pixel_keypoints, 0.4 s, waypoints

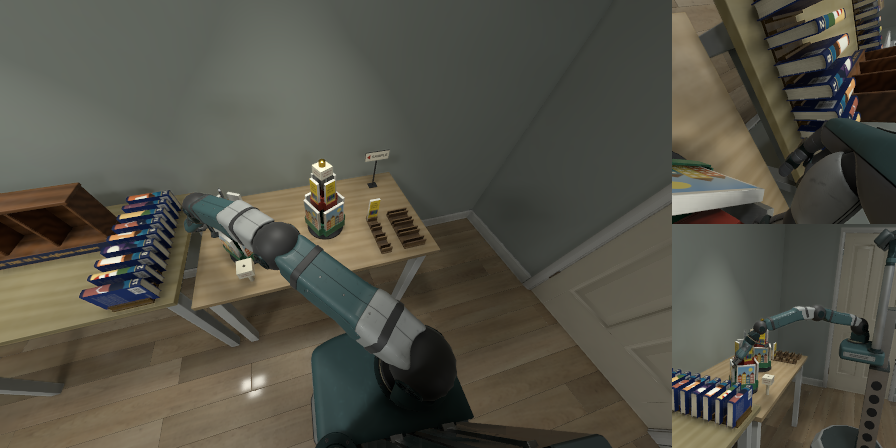R -485 12 864, 10 10 99, -96 27 7, 30, tips 15 15 124, 16 78 126, 7 44 74. Base. Head -9 50. Camera 873, 0 -64 -77

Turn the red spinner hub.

R347498478378498480363506481t500500500i500500500m500500500 B500500500 E501500
